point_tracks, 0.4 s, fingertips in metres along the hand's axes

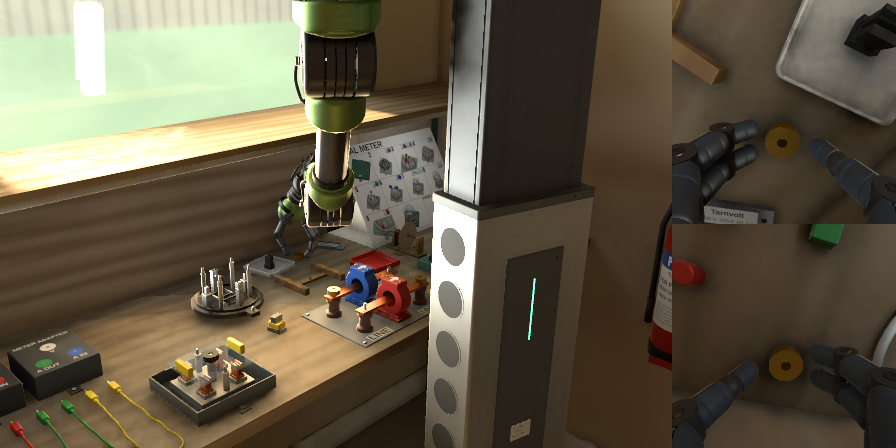R 622 2 2004, -4 93 36, -90 -19 39, 42, tips 0 -30 146, 12 29 147, -12 29 147. L -104 72 1833, 6 95 32, -96 -4 27, 42, tips 0 30 145, 12 -29 147, -12 -29 147. Base. Camera 702, -1 -94 -33
0: (551.1, 185.0, 1.961)
1: (555.8, 225.6, 1.992)
2: (534.3, 221.7, 2.016)
3 thumb: (0.000, -0.030, 0.146)
4 index: (0.012, 0.029, 0.147)
5 middle: (-0.012, 0.029, 0.147)
10: (293.5, 207.4, 1.794)
11: (286.1, 249.1, 1.841)
12: (307.6, 250.2, 1.824)
13 thumb: (0.000, 0.030, 0.145)
14 index: (0.012, -0.029, 0.147)
15 middle: (-0.012, -0.029, 0.147)
base: (0.000, 0.000, 0.000)

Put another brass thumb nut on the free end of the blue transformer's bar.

0: (550.8, 187.4, 1.963)
1: (555.5, 227.9, 1.994)
2: (534.1, 224.0, 2.019)
3 thumb: (0.000, -0.031, 0.146)
10: (293.4, 209.9, 1.796)
11: (286.0, 251.4, 1.843)
12: (307.5, 252.6, 1.826)
13 thumb: (0.000, 0.029, 0.145)
14 index: (0.012, -0.030, 0.147)
